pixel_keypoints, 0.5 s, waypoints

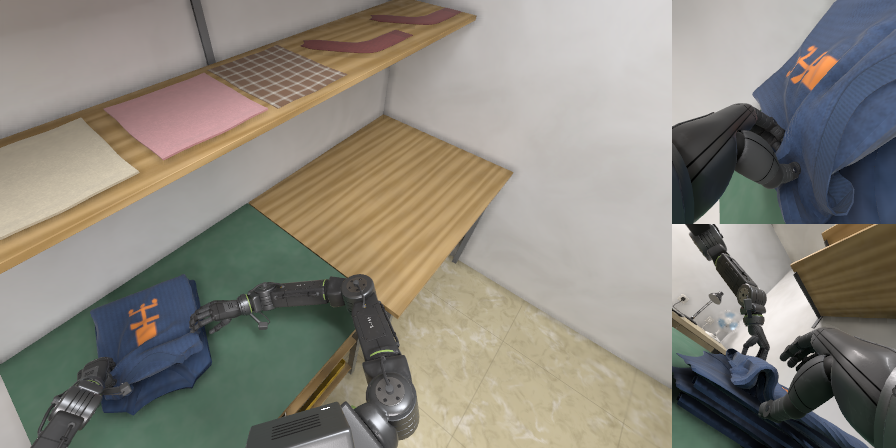R -383 305 926, -76 63 13, -46 -38 -80, 55, tips 12 5 105, 18 73 105, 3 73 105, -11 74 103, -23 74 92. L -598 404 857, -13 57 81, 47 76 -45, 20, tips 13 -23 104, 17 -56 105, 3 -56 105, -10 -51 102, -23 -51 92. Base. Camera 1766, 2 -66 -75

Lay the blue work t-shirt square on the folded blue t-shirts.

R378632485358670485336666484t501499499i500500500m500500500r500500500l500500500 L256711501279737499276711503t500502500i500501499m500500500r500501500l500500500 B500500500
